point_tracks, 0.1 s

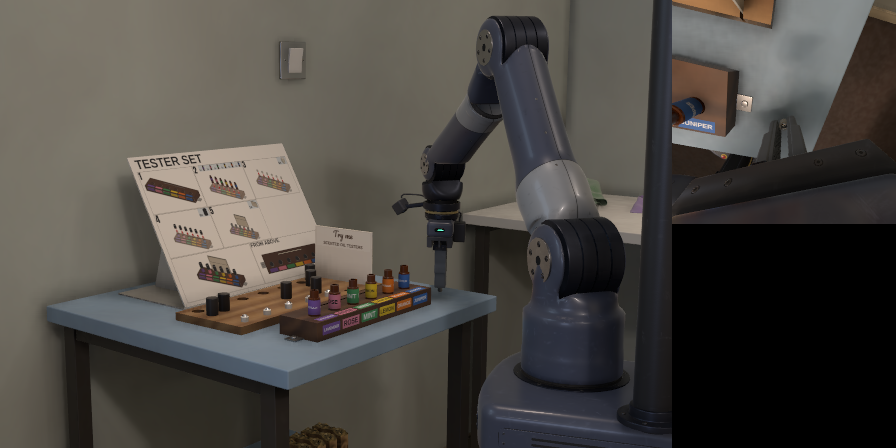R 199 107 1852, 0 99 17, 17 -16 97, 12. Base. Camera 1240, 0 -99 -16
0: (440.6, 217.0, 1.832)
1: (438.8, 281.0, 1.836)
2: (439.9, 277.3, 1.867)
base: (0.000, 0.000, 0.000)

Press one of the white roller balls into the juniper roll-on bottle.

0: (439.0, 198.2, 1.822)
1: (437.1, 262.0, 1.832)
2: (438.3, 259.9, 1.851)
base: (0.000, 0.000, -0.001)
